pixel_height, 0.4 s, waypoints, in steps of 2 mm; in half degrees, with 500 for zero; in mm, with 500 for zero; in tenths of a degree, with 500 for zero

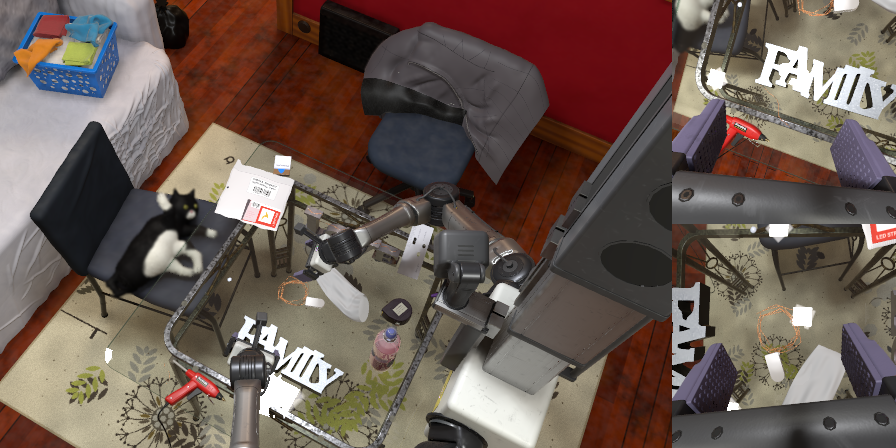R 7 1553 793, -55 82 16, 27 0 96, 94. L -116 1451 499, -3 82 57, 92 24 -31, 94. Base. Camera 2482, 5 86 51, 100 -6 0

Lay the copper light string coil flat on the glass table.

done
